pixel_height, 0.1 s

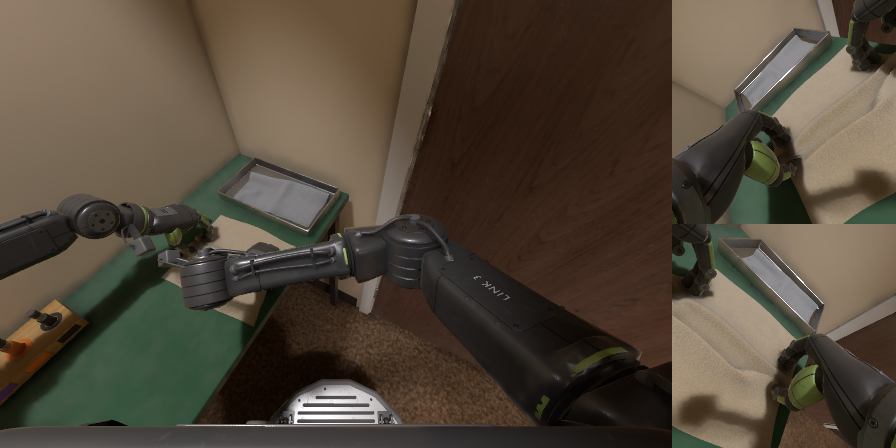R -154 539 272, 0 100 1, 35 -1 94, 31, tips 15 27 123, 24 75 125, 6 71 124, -10 41 58, -21 41 53. L -331 539 362, 1 100 0, -59 1 -81, 29, tips 16 -26 124, 23 -70 125, 6 -70 125, -10 -41 65, -21 -39 58. Base. Head 0 52. Camera 554, 0 79 62, 100 0 0

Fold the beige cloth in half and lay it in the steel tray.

R264278013499500500501t500498501i499497499m500500500r500500503l500500501 L197242014500500500501t499500500i500500500m500500500r500500500l500500500 B500500500 E499500
